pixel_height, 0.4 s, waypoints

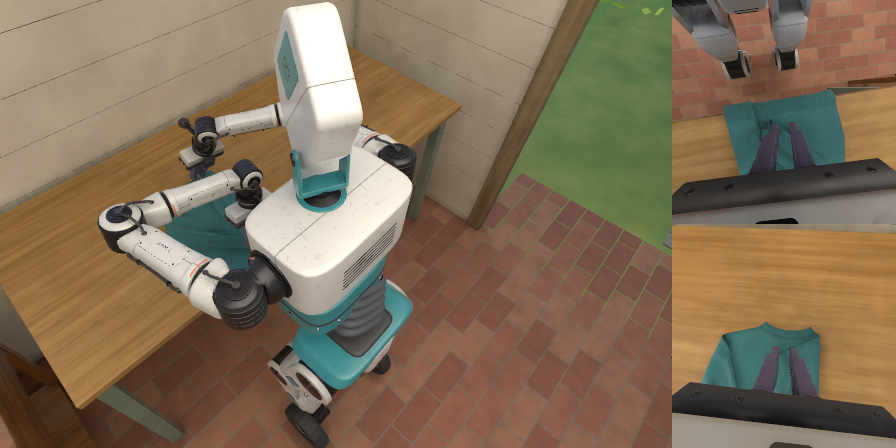R -440 977 941, -37 91 19, 68 13 72, 20. L -223 980 682, -7 99 -8, -69 -11 -72, 20. Base. Camera 1053, 2 79 61, 100 -2 0

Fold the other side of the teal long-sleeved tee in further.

R216164100497499492497 L225243098507500498507 B500500500
